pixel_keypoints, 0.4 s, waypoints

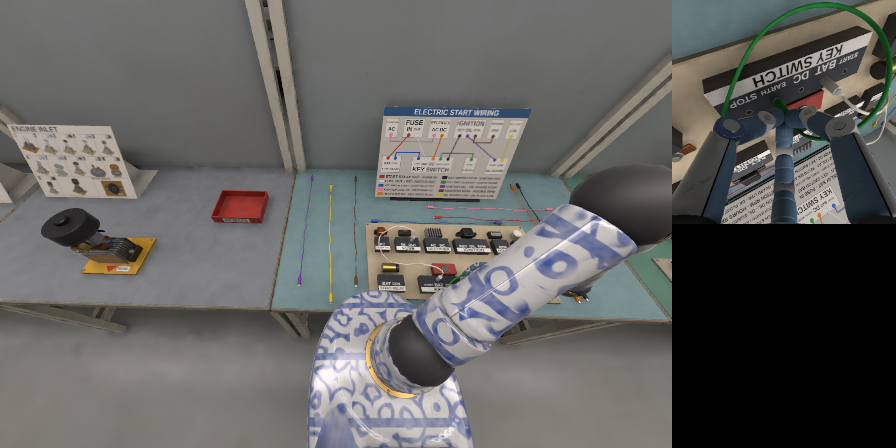R 423 174 727, -38 20 90, -64 -76 -10, 1, tips 0 -8 147, 8 5 144, -7 4 144. Base. Head 0 55. Camera 770, 0 -57 -82

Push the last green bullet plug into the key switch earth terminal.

R665582514628583511626580513t500500500i486495492m514494491 B500500500
